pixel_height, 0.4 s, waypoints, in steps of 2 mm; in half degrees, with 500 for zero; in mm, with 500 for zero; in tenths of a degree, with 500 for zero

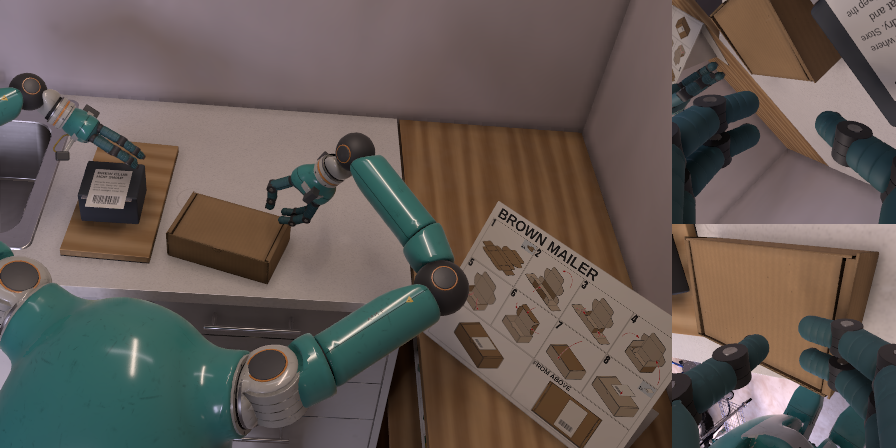R 0 1201 1280, -56 81 17, 80 58 -13, 18, tips 0 -18 145, 12 17 146, -12 17 147. L -301 1175 1371, 84 53 -13, -31 67 67, 34, tips 0 28 146, 12 -23 146, -12 -23 147. Base. Camera 2246, 6 69 72, 100 -9 0

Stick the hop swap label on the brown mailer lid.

R284207522493510501499t500500500i500501500m500500499 L086169535461461499496t500497499i500500500m500500500
